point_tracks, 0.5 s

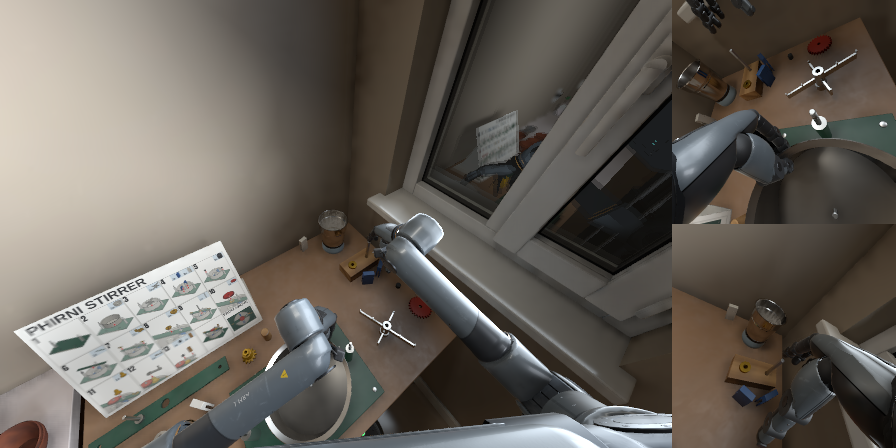R 134 86 680, -1 69 72, -25 -70 67, 96, tips 17 -13 122, 29 106 123, 6 107 125, -18 107 121. L -37 313 597, -12 86 49, -39 41 -82, 0, tips 17 -41 123, 24 -57 124, 6 -57 125, -13 -49 121. Base. Head -4 46. Camera 755, 0 -69 -72
0: (386.0, 224.1, 0.593)
1: (386.8, 267.2, 0.641)
2: (372.3, 237.1, 0.719)
3: (0.017, -0.013, 0.122)
4: (0.029, 0.106, 0.123)
5: (0.006, 0.107, 0.125)
6: (-0.018, 0.107, 0.121)
10: (325.5, 310.3, 0.538)
11: (319.5, 343.7, 0.589)
12: (322.8, 337.4, 0.605)
13: (0.017, -0.041, 0.123)
14: (0.024, -0.057, 0.124)
15: (0.006, -0.057, 0.125)
16: (-0.013, -0.049, 0.121)
base: (0.000, 0.000, 0.000)
head: (-0.072, 0.802)

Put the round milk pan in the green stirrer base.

0: (386.0, 224.1, 0.593)
1: (386.9, 267.3, 0.641)
2: (372.3, 237.1, 0.718)
10: (325.6, 308.6, 0.553)
11: (317.6, 345.4, 0.591)
12: (320.9, 339.6, 0.609)
13: (0.021, -0.065, 0.112)
14: (0.023, -0.043, 0.118)
15: (0.006, -0.044, 0.118)
16: (-0.013, -0.048, 0.120)
